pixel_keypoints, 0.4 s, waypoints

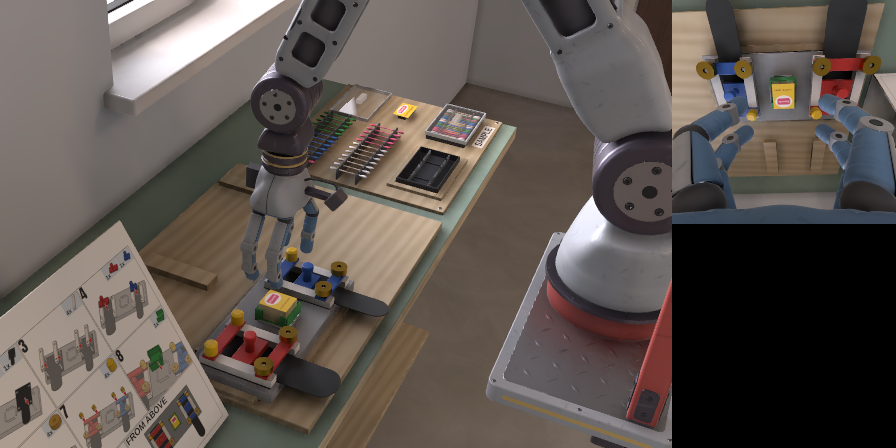R -78 47 1279, -7 83 56, -41 49 -77, 74, tips 18 -45 147, 18 45 147, -18 44 147, -18 -45 147. Camera 899, 6 -83 -56

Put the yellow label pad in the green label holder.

R448400481464482491424547474t500487500i500514500m500514500r500486500
